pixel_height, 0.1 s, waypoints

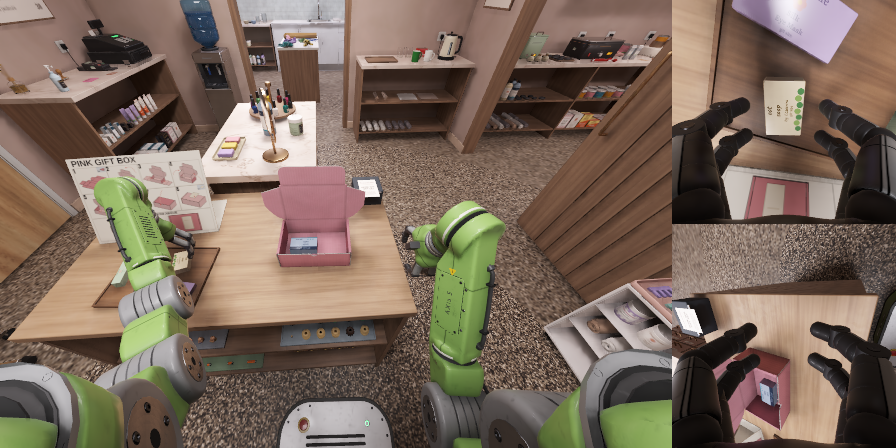R 206 486 351, -1 88 47, 3 47 -88, 52, tips 19 -34 147, 18 34 146, -18 34 146, -18 -35 147. L -520 599 426, 0 100 -1, -95 0 -32, 68, tips 19 42 147, 18 -42 146, -18 -42 147, -18 42 146. Base. Camera 660, 0 73 69, 100 0 0

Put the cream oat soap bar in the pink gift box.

R412252174500500500499t499501499i500500500m500501500r500499500 L180260027500501500501t500500500i500499500m500500500r500500500 B500500500
